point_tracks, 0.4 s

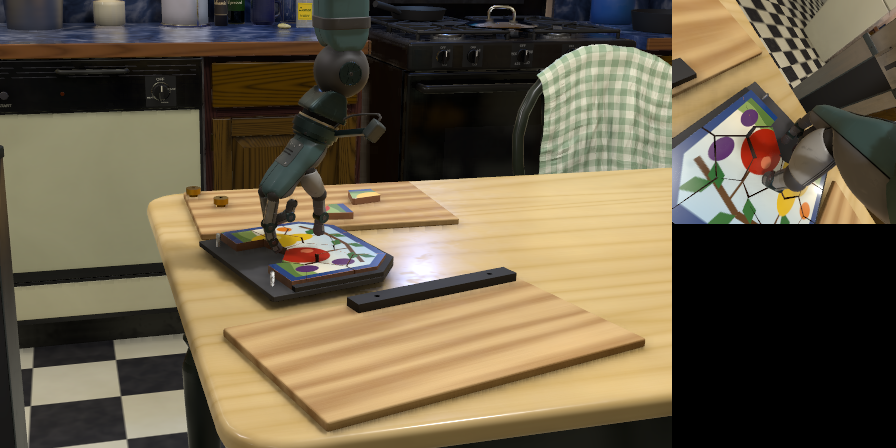R -54 16 1302, 13 88 46, -85 34 -40, 34, tips 15 13 124, 15 80 126, 6 44 74. Base. Camera 1198, 2 -96 -29
0: (282.6, 156.4, 1.246)
1: (312.8, 227.8, 1.312)
2: (279.6, 241.0, 1.291)
3: (0.015, 0.013, 0.124)
4: (0.015, 0.080, 0.126)
5: (0.006, 0.044, 0.074)
base: (0.000, 0.000, 0.000)

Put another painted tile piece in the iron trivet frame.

0: (282.4, 163.1, 1.257)
1: (311.9, 233.3, 1.324)
2: (279.1, 246.8, 1.302)
